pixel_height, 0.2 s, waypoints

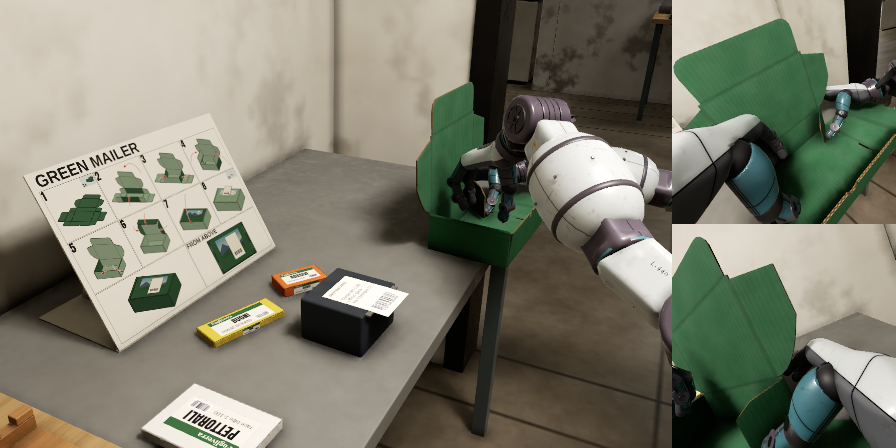R 297 566 1374, -54 44 -72, -84 -20 50, 99, tips 22 -1 153, 30 118 155, 6 118 154. L 302 498 1177, 10 99 14, 65 4 -76, 64, tips 21 -16 153, 30 -100 155, 6 -100 154. Base. Camera 596, 0 42 91, 100 0 0

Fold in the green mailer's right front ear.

R461201022503500502485t482505498i500500500m500500500 L481221060500500500499t500500500i500500500m500499500 B500500500
